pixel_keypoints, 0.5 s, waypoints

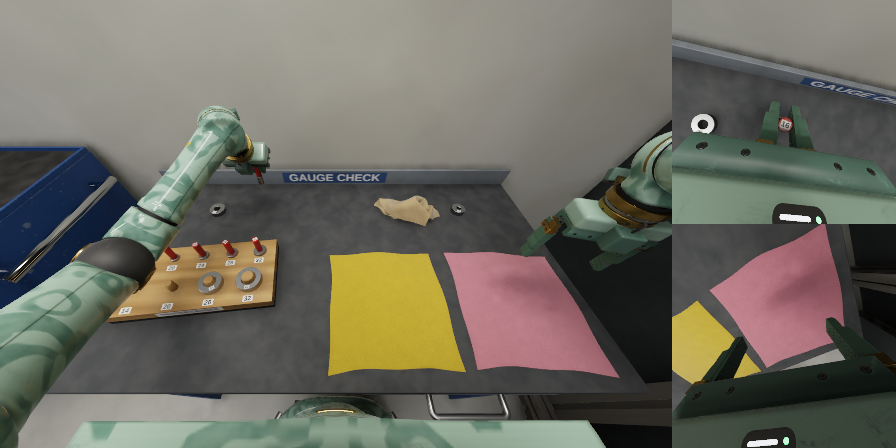R 431 61 427, 1 65 76, 97 19 -17, 110. L -223 -160 647, 0 10 99, 100 1 -1, 14. Base. Head 0 50. Camera 1346, 0 -64 -77

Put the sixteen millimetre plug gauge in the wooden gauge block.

R784482500686536500763558500 L312429321352451357343452354 B500500500 E500500
